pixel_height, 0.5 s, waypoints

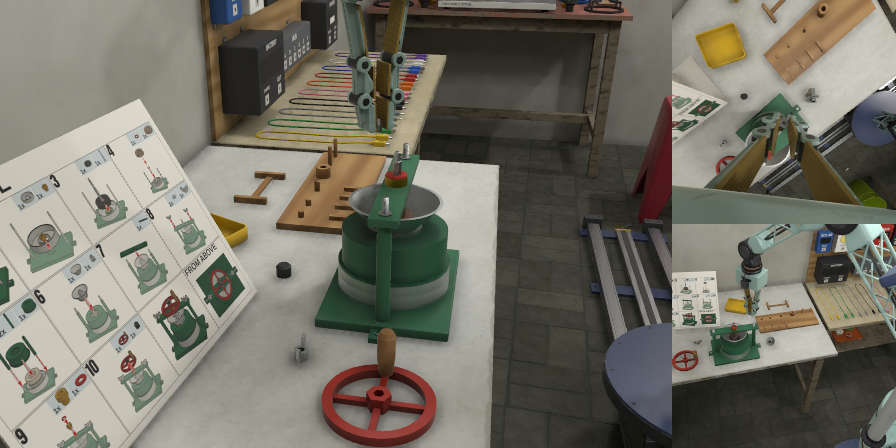R 54 292 979, 1 100 0, 87 -1 49, 16. Camera 517, 0 43 90, 100 1 0

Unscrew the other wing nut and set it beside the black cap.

R303198090500533502484
